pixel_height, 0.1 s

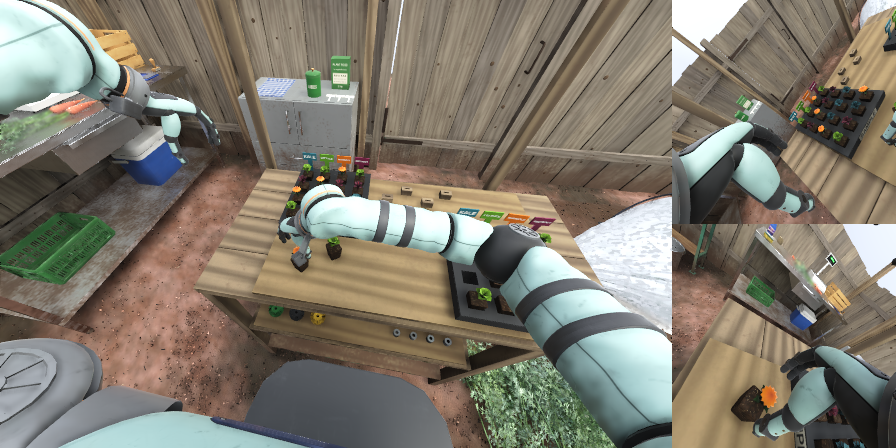R -101 448 306, -1 100 0, -77 0 63, 64, tips 13 1 105, 18 77 106, 3 77 105. L -268 236 391, 0 100 0, -42 0 -91, 63, tips 13 -1 104, 18 -77 105, 3 -77 105. Base. Head 10 46. Camera 558, -1 77 64, 100 1 0

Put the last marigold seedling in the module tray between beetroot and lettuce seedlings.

R296249096500500500493t500505500i499495500m500494500 L199148322500500500501t500500500i500500500m500500500 B500500500 E499500
